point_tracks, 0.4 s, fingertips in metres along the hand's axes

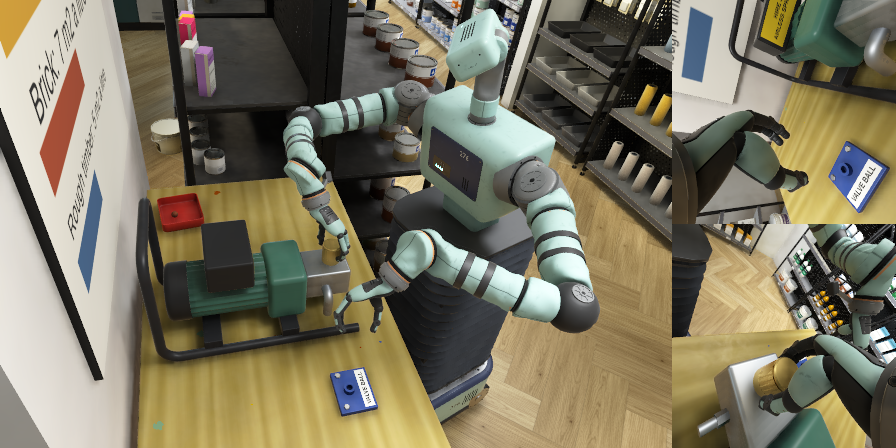R -12 58 1173, -11 76 64, 70 52 -49, 50, tips 13 8 105, 20 70 105, 6 70 105. L 44 206 1001, -11 95 29, 99 7 16, 49, tips 12 -8 104, 20 -70 105, 5 -70 105. Base. Camera 963, 7 -77 -63
0: (335.9, 208.1, 1.096)
1: (319.9, 239.8, 1.190)
2: (340.6, 256.0, 1.156)
3 thumb: (0.013, 0.008, 0.105)
4 index: (0.020, 0.070, 0.105)
5 middle: (0.006, 0.070, 0.105)
10: (365.1, 270.5, 0.966)
11: (374.0, 326.4, 1.007)
12: (340.1, 325.1, 0.996)
13 thumb: (0.012, -0.008, 0.104)
14 index: (0.020, -0.070, 0.105)
15 middle: (0.005, -0.070, 0.105)
base: (0.000, 0.000, 0.000)

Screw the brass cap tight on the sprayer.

0: (336.6, 207.2, 1.097)
1: (318.6, 245.0, 1.175)
2: (342.7, 250.8, 1.169)
3 thumb: (0.013, 0.014, 0.105)
4 index: (0.020, 0.064, 0.105)
5 middle: (0.006, 0.064, 0.105)
10: (365.2, 270.8, 0.966)
11: (374.1, 326.7, 1.007)
12: (340.3, 325.4, 0.996)
13 thumb: (0.012, -0.009, 0.104)
